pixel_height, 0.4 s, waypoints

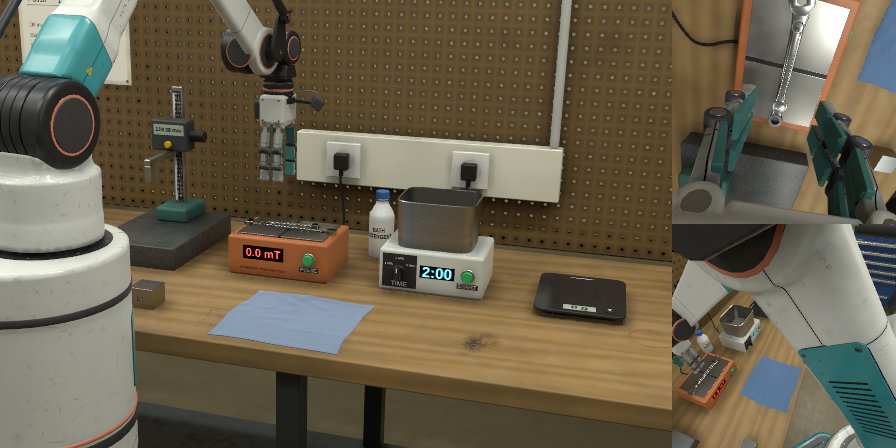R -115 400 1828, 0 100 0, -29 0 -96, 60. Camera 617, 1 27 96, 100 -2 0

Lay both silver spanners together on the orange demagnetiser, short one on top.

R277167219500501500500
